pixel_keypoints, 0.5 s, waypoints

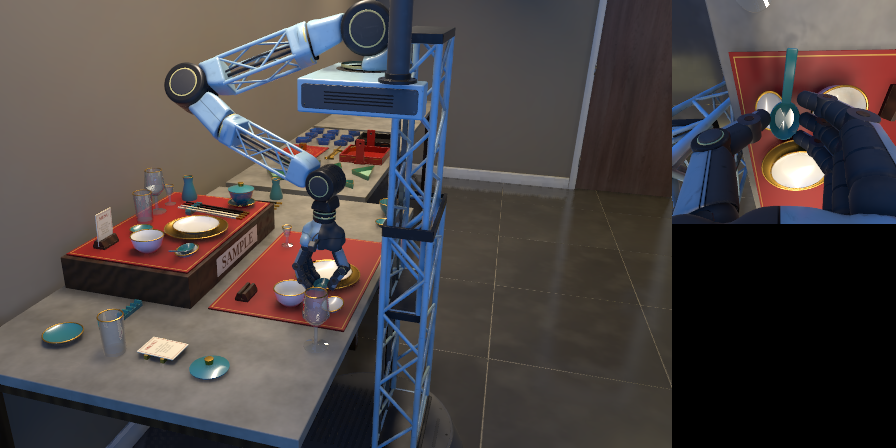R -39 151 1601, -5 93 37, -94 -17 30, 37, tips 0 -30 176, 30 25 177, 0 30 179, -30 26 178. Base. Camera 826, 2 -93 -37

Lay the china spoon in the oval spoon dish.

R498548521503609523489605518t500505499i500500500m500492498r500500499 B500500500
